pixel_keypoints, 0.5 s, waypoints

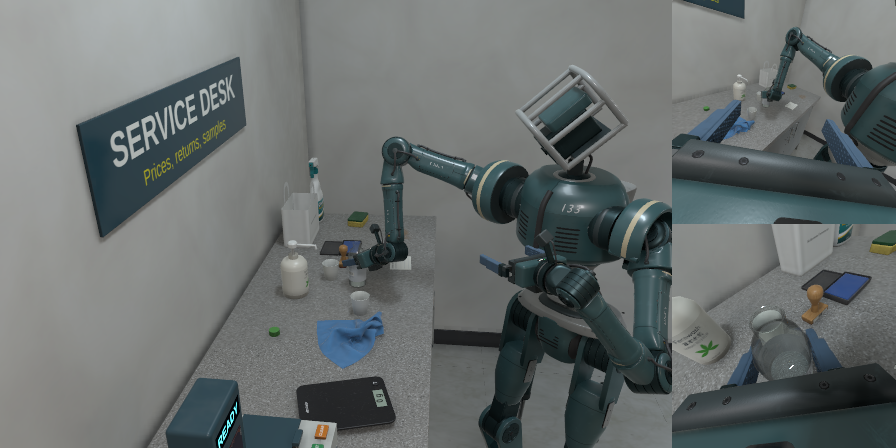R 57 118 1950, -59 17 79, 74 -29 61, 58. L 378 70 1297, -37 -25 89, 93 -14 34, 110. Camera 958, -4 -92 -39

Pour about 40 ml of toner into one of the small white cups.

R539541498509553499523543497 L707572500
